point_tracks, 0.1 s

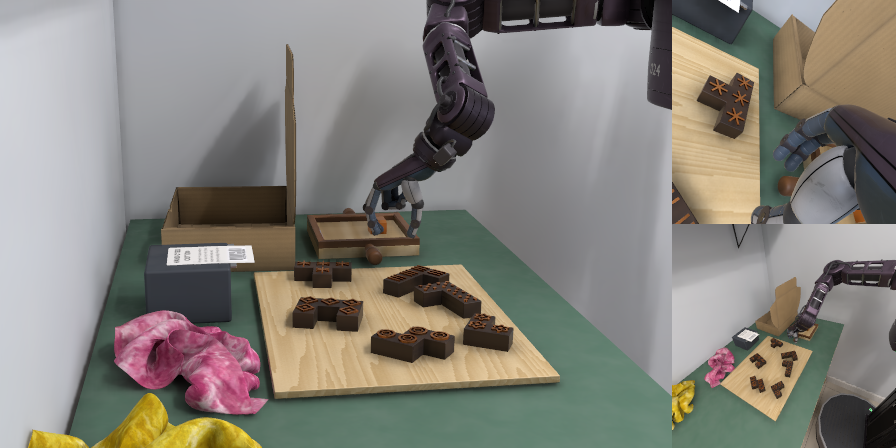R 86 7 1327, 0 96 27, -93 -11 36, 39, tips 13 14 104, 20 65 105, 5 65 105, -8 34 55, -18 33 50. Base. Camera 1224, 1 -96 -27
0: (395.2, 147.5, 1.295)
1: (412.5, 229.7, 1.317)
2: (374.6, 225.5, 1.338)
3: (0.013, 0.014, 0.104)
4: (0.020, 0.065, 0.105)
5: (0.005, 0.065, 0.105)
6: (-0.008, 0.034, 0.055)
7: (-0.018, 0.033, 0.050)
base: (0.000, 0.000, 0.000)

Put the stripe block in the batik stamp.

0: (397.4, 149.2, 1.296)
1: (414.5, 231.6, 1.316)
2: (377.0, 227.0, 1.340)
3: (0.013, 0.013, 0.105)
6: (-0.009, 0.033, 0.056)
7: (-0.017, 0.033, 0.050)
